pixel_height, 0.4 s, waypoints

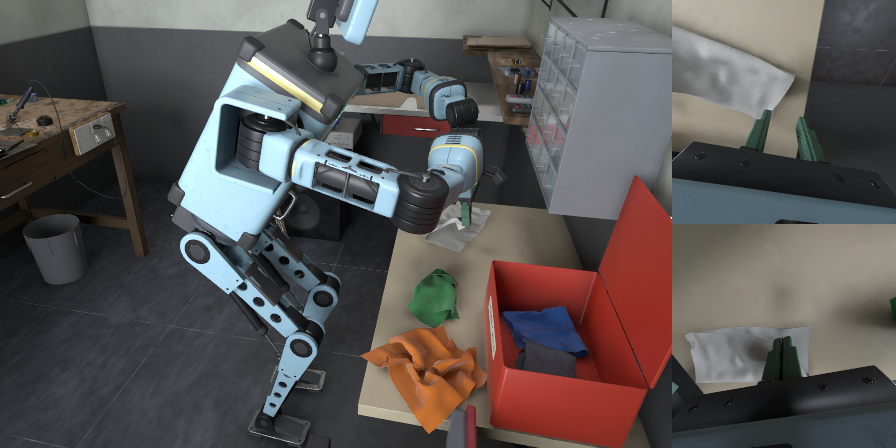R 332 599 1093, 15 99 0, -41 7 -91, 2. L 393 597 1315, 20 97 -16, 40 7 91, 36. Base. Camera 672, 0 49 87, 100 0 0

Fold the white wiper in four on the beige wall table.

R454213083503508506498 L469182075 B500500500
